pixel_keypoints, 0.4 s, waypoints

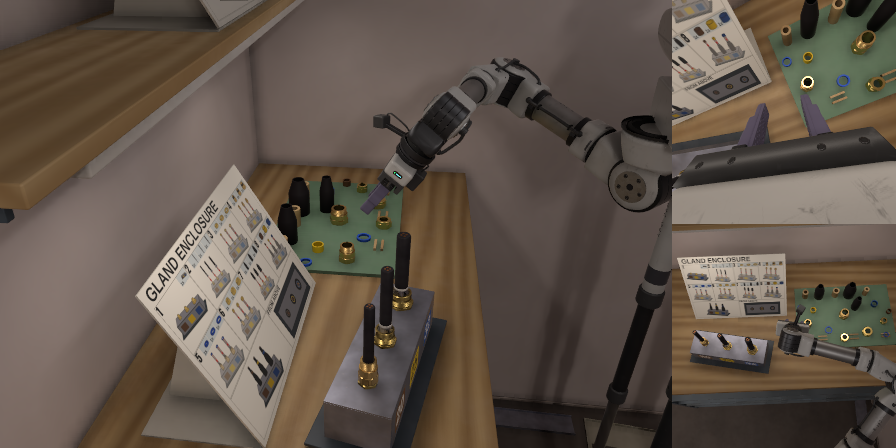R 70 -45 1128, -54 63 57, 33 -46 82, 46. Base. Camera 708, -1 -87 -49

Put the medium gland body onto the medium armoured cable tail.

R543458615508527604513504601 B500500500
